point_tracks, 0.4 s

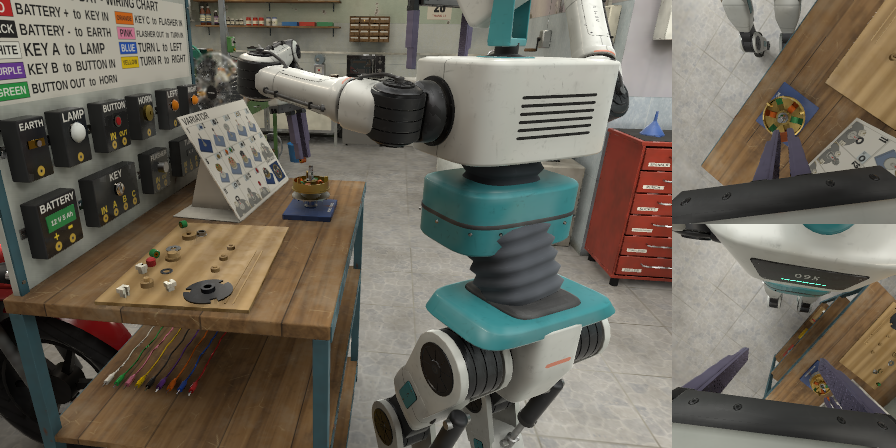R 230 -365 1080, -2 93 36, -91 13 -39, 128. L -90 -190 1286, 14 94 32, -78 31 -55, 13. Base. Camera 1264, 1 -93 -36
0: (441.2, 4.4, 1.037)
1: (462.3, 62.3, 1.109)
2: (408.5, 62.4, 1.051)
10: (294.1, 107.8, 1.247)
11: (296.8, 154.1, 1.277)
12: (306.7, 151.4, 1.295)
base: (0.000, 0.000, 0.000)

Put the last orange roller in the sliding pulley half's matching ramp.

0: (441.2, 4.2, 1.037)
1: (462.3, 62.2, 1.109)
2: (408.5, 62.3, 1.050)
10: (295.5, 121.6, 1.264)
11: (299.0, 166.8, 1.295)
12: (307.0, 164.4, 1.310)
